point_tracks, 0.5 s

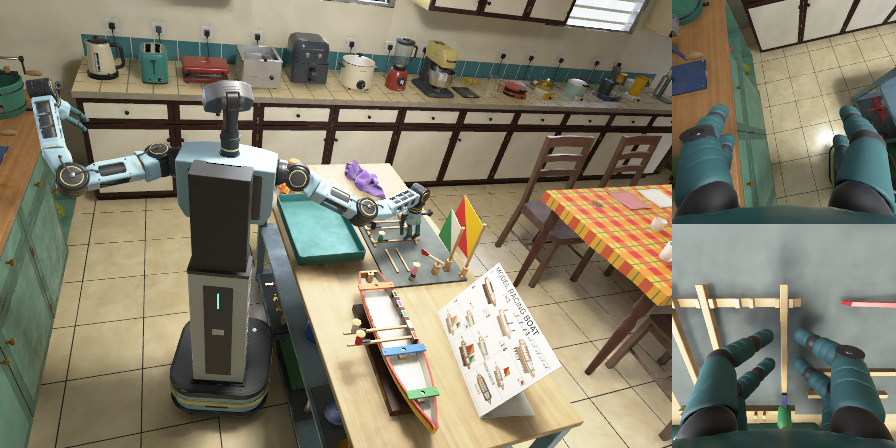R 315 47 1951, -12 78 61, 28 62 -74, 20, tips 18 -18 131, 19 18 131, -19 18 131, -19 -18 131. L -976 -371 1596, -24 23 94, 97 12 22, 112, tips 19 66 131, 19 -66 131, -19 -66 131, -19 66 131. Base. Camera 1211, 16 -79 -60
0: (412.7, 212.0, 1.878)
1: (404.7, 230.9, 1.966)
2: (408.4, 236.7, 1.936)
3: (0.018, -0.018, 0.131)
4: (0.019, 0.018, 0.131)
5: (-0.019, 0.018, 0.131)
6: (-0.019, -0.018, 0.131)
10: (52.0, 104.0, 1.483)
11: (83.9, 123.1, 1.611)
12: (43.6, 116.8, 1.582)
13: (0.019, 0.066, 0.131)
14: (0.019, -0.066, 0.131)
15: (-0.019, -0.066, 0.131)
16: (-0.019, 0.066, 0.131)
base: (0.000, 0.000, 0.000)

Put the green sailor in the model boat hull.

0: (412.5, 216.6, 1.894)
1: (403.5, 235.2, 1.981)
2: (407.2, 241.1, 1.951)
3: (0.018, -0.019, 0.130)
4: (0.019, 0.019, 0.131)
10: (52.0, 104.0, 1.483)
11: (83.9, 123.1, 1.611)
12: (43.5, 116.8, 1.582)
